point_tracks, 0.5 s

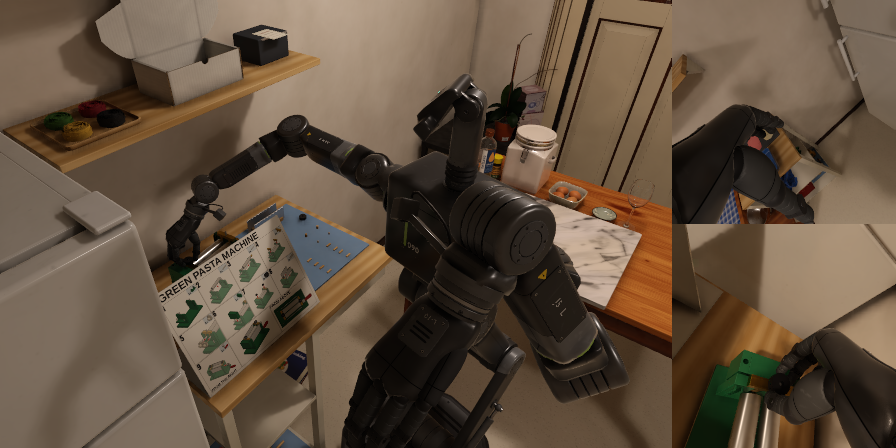R -437 105 1435, 1 79 62, -73 42 -53, 20, tips 20 28 124, 19 66 126, 2 60 125, -10 41 62, -22 41 56. L 63 192 519, 2 79 61, 77 -40 49, 96, tips 15 12 123, 21 -106 124, 4 -106 125, -13 -107 122, -28 -104 102. Base. Camera 1090, -2 -79 -61
0: (178.6, 226.7, 1.361)
1: (193.0, 255.3, 1.446)
2: (180.8, 261.6, 1.424)
3: (0.020, 0.028, 0.124)
4: (0.019, 0.066, 0.126)
5: (0.002, 0.060, 0.125)
6: (-0.010, 0.041, 0.062)
7: (-0.022, 0.041, 0.056)
10: (401.7, 328.1, 0.446)
11: (431.2, 372.9, 0.547)
12: (353.5, 436.2, 0.490)
13: (0.015, 0.012, 0.123)
14: (0.021, -0.106, 0.124)
15: (0.004, -0.106, 0.125)
16: (-0.013, -0.107, 0.122)
17: (-0.028, -0.104, 0.102)
base: (0.000, 0.000, 0.000)

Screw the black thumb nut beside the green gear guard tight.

0: (178.7, 226.7, 1.360)
1: (193.9, 254.9, 1.447)
2: (180.0, 262.1, 1.422)
3: (0.006, 0.025, 0.125)
4: (0.033, 0.061, 0.126)
5: (0.013, 0.070, 0.125)
6: (-0.010, 0.042, 0.062)
10: (402.1, 328.2, 0.446)
11: (431.4, 373.1, 0.547)
12: (353.7, 436.3, 0.490)
